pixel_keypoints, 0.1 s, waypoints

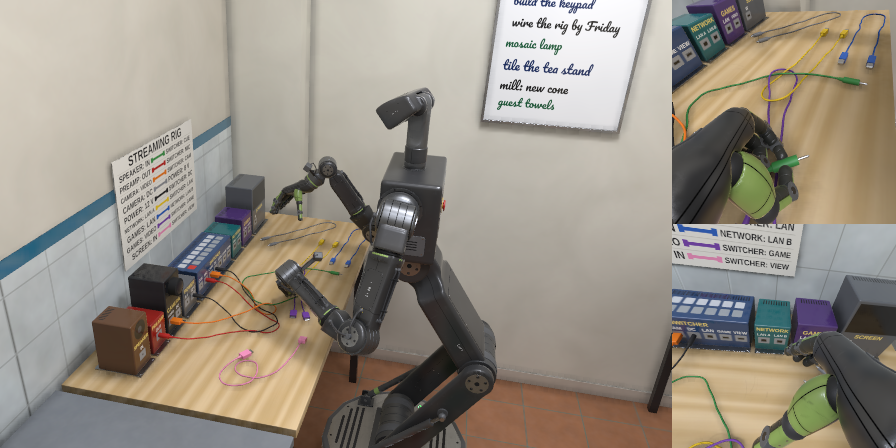R -176 -35 2087, -26 97 -2, -87 -22 45, 96, tips 15 -12 123, 21 106 124, 4 106 125, -13 107 122, -28 104 102. L -97 234 1891, 38 72 58, 47 39 -80, 0, tips 18 -34 106, 19 -54 108, 7 -44 64, -10 -41 57, -22 -41 51. Base. Camera 1826, 4 -91 -42

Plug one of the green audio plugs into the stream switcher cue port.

R458435500463489500437479500t500500500r500500500l500500500 L453565498471605498468601498t502483490i503517489m500500500r499499499l500500500 B499500500
